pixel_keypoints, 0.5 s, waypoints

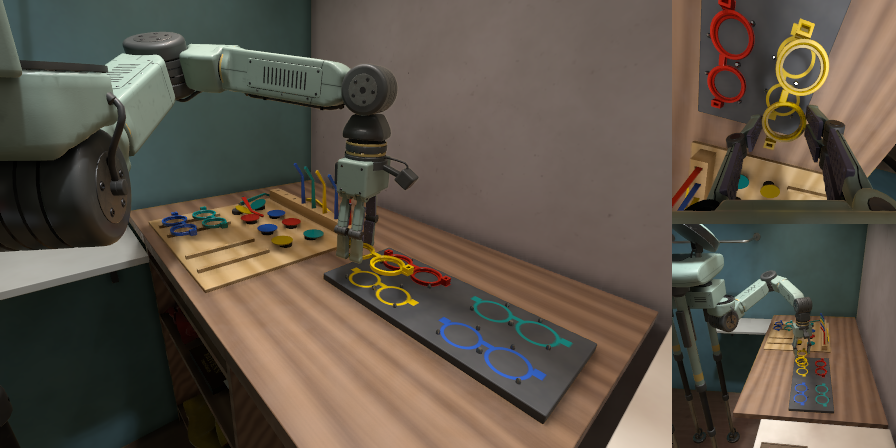R 40 33 601, -4 93 37, -54 30 -79, 55. Base. Camera 1135, 3 -93 -37

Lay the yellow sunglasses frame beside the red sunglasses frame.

R533447505537537501519559509 B500500500
